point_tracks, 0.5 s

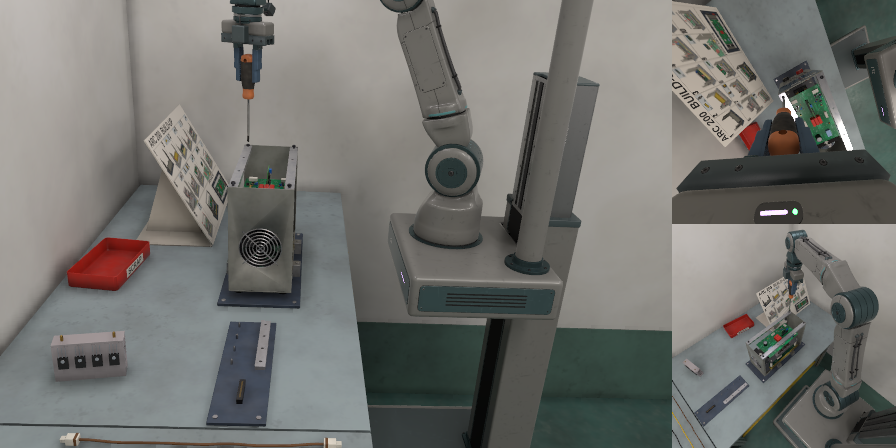R -203 -340 1402, -5 93 38, 93 18 -32, 31. Base. Camera 639, 6 -92 -38
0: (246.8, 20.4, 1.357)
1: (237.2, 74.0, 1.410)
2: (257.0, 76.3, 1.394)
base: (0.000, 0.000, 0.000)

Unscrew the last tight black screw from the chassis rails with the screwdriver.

0: (246.9, 19.8, 1.356)
1: (246.1, 73.2, 1.420)
2: (247.6, 76.0, 1.382)
